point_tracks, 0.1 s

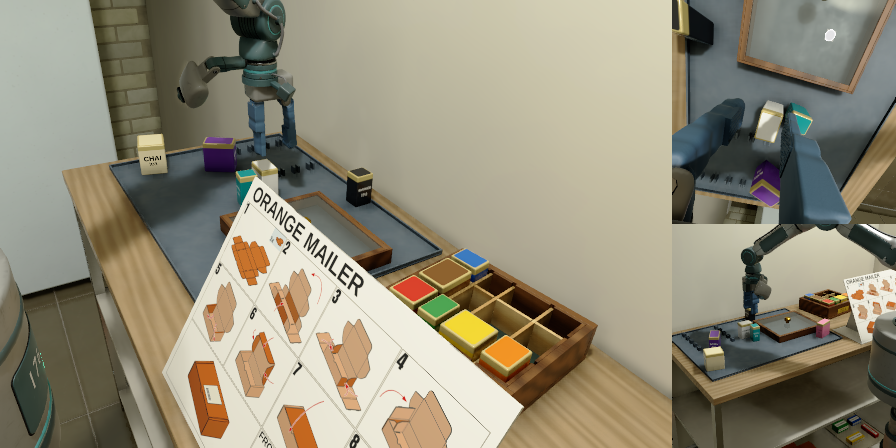R -146 -153 1088, -3 86 50, -86 23 -46, 49. Base. Camera 565, 4 -86 -51
0: (259.9, 87.9, 1.027)
1: (277.6, 144.1, 1.104)
2: (246.2, 149.9, 1.072)
base: (0.000, 0.000, 0.000)

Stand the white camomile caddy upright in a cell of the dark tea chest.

0: (250.5, 84.7, 1.058)
1: (268.1, 139.5, 1.135)
2: (237.3, 145.0, 1.103)
